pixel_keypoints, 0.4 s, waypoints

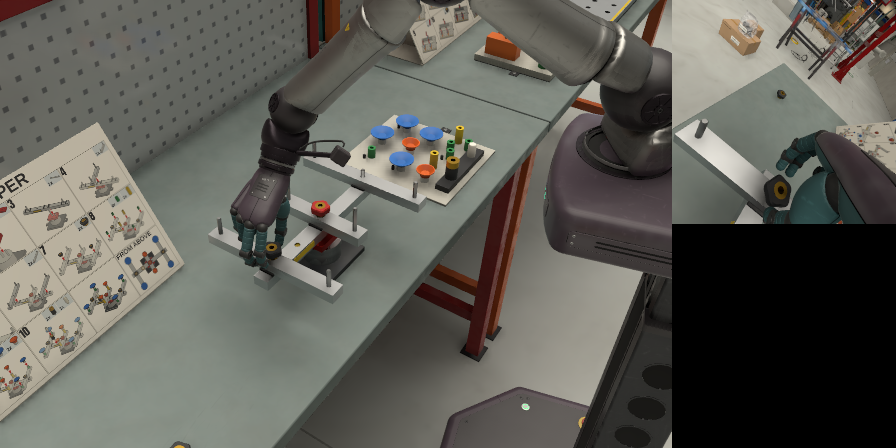R -111 44 1150, -1 76 66, -48 57 -67, 42, tips 15 18 124, 23 75 125, 6 75 126, -10 40 66, -21 39 60. Base. Camera 909, 0 -76 -65

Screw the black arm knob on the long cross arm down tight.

R430450504427521501443550506t499501500i500500500m500500500r500500500l500500500 B500500500
